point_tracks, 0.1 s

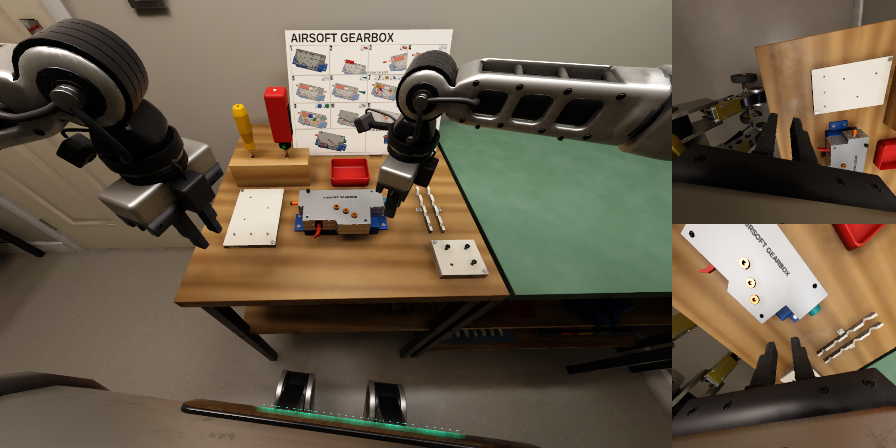R 107 -34 448, 0 61 79, 48 -69 54, 21. L -191 13 351, 0 62 79, 37 -73 57, 19. Base. Head 6 52. Camera 437, 0 -62 -79
0: (407.5, 150.0, 0.352)
1: (388.0, 211.9, 0.437)
2: (395.7, 197.7, 0.458)
10: (156.8, 166.0, 0.257)
11: (213.8, 221.9, 0.363)
12: (195.5, 242.1, 0.340)
base: (0.000, 0.000, 0.000)
head: (0.105, 0.907)

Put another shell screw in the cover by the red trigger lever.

0: (451.3, 164.6, 0.340)
1: (422.9, 225.8, 0.424)
2: (429.1, 210.6, 0.446)
10: (157.1, 165.7, 0.257)
11: (213.8, 221.8, 0.363)
12: (195.5, 242.0, 0.340)
